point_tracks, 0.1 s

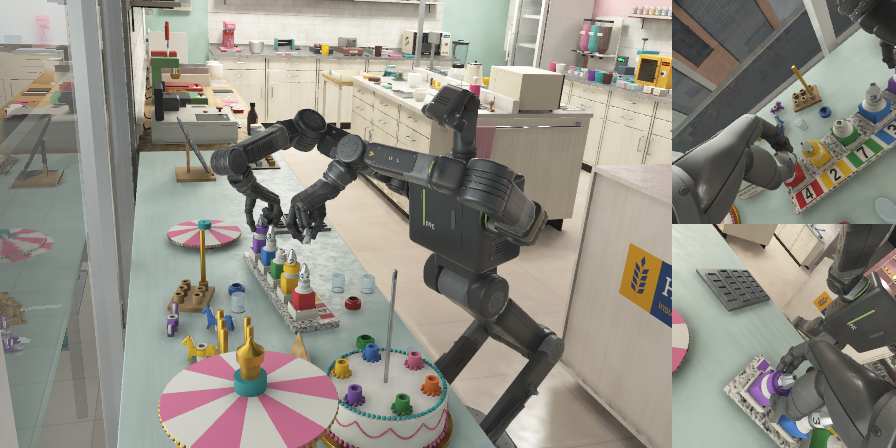R -201 5 1728, -4 94 34, 81 -17 56, 33, tips 15 21 124, 24 69 125, 6 70 125, -10 40 65, -21 39 59. L -68 24 1469, -4 94 34, 96 -5 26, 13, tips 15 -32 124, 23 -59 125, 7 -62 125, -10 -43 56, -22 -42 50. Base. Camera 724, 5 -94 -35
0: (261.4, 182.4, 1.687)
1: (252.7, 226.4, 1.713)
2: (269.8, 223.1, 1.743)
3: (0.015, 0.021, 0.124)
4: (0.024, 0.069, 0.125)
5: (0.006, 0.070, 0.125)
6: (-0.010, 0.040, 0.065)
7: (-0.021, 0.039, 0.059)
10: (307.1, 183.7, 1.428)
11: (312.6, 233.0, 1.474)
12: (298.5, 233.8, 1.465)
13: (0.015, -0.032, 0.124)
14: (0.023, -0.059, 0.125)
15: (0.007, -0.062, 0.125)
16: (-0.010, -0.043, 0.056)
17: (-0.022, -0.042, 0.050)
base: (0.000, 0.000, 0.000)

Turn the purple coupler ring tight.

0: (261.6, 182.9, 1.687)
1: (254.5, 225.5, 1.723)
2: (268.3, 224.9, 1.732)
3: (0.016, 0.029, 0.123)
4: (0.023, 0.065, 0.124)
5: (0.006, 0.066, 0.123)
6: (-0.010, 0.040, 0.062)
7: (-0.021, 0.039, 0.056)
10: (307.2, 183.9, 1.428)
11: (309.9, 233.3, 1.471)
12: (301.5, 233.8, 1.466)
13: (0.015, -0.044, 0.121)
14: (0.023, -0.053, 0.123)
15: (0.006, -0.056, 0.122)
16: (-0.010, -0.042, 0.056)
17: (-0.021, -0.041, 0.051)
base: (0.000, 0.000, 0.001)
